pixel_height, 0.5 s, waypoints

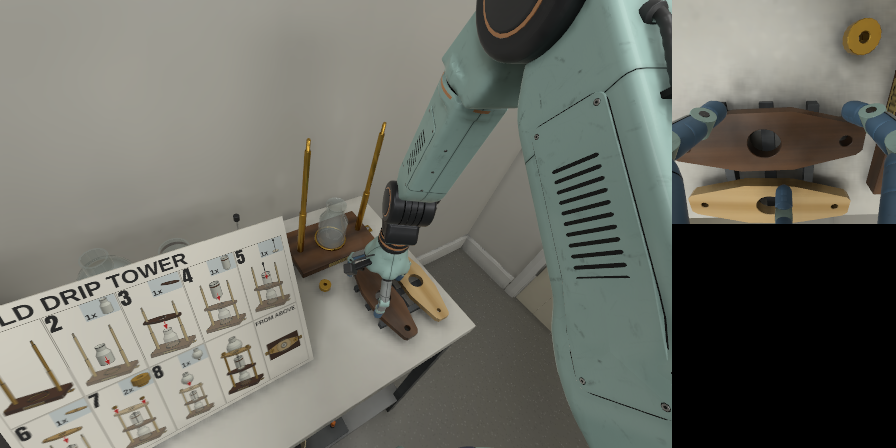R 167 610 401, 0 100 0, 1 0 100, 112, tips 0 -64 147, 56 32 146, -55 31 147. Base. Camera 657, 9 72 68, 99 -13 0

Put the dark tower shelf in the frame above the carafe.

R373290026500500500501t500500500i500500500m499501499 B500500500
